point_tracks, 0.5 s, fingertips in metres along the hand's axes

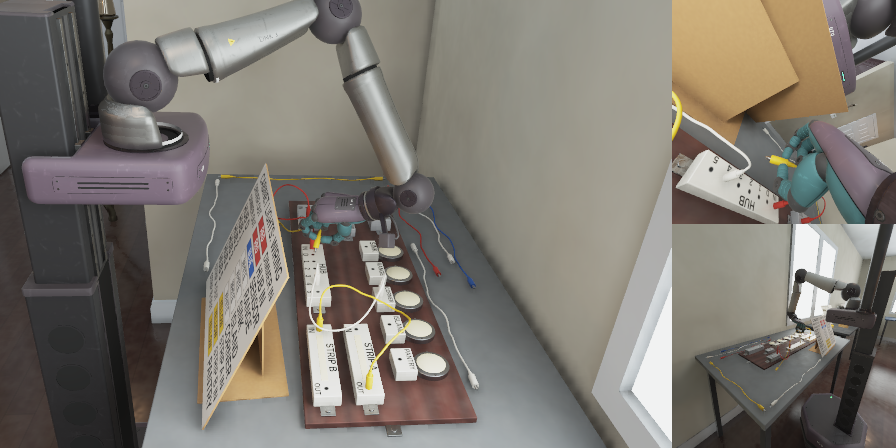R -41 32 1199, -39 57 73, -91 -34 -22, 1, tips 18 34 106, 19 56 108, 6 45 63, -10 42 56, -22 42 51. Base. Camera 1510, 6 -89 -46
0: (337.5, 204.3, 1.111)
1: (319.6, 240.4, 1.201)
2: (310.1, 236.9, 1.197)
3 thumb: (0.018, 0.034, 0.106)
4 index: (0.019, 0.056, 0.108)
5 middle: (0.006, 0.045, 0.063)
6 ring: (-0.010, 0.042, 0.056)
7 little: (-0.022, 0.042, 0.051)
base: (0.000, 0.000, 0.000)

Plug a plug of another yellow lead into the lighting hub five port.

0: (328.0, 266.4, 1.068)
1: (321.9, 269.7, 1.187)
2: (312.3, 268.8, 1.183)
3 thumb: (0.019, 0.038, 0.104)
4 index: (0.020, 0.053, 0.106)
5 middle: (0.006, 0.044, 0.065)
6 ring: (-0.010, 0.042, 0.058)
7 little: (-0.021, 0.041, 0.052)
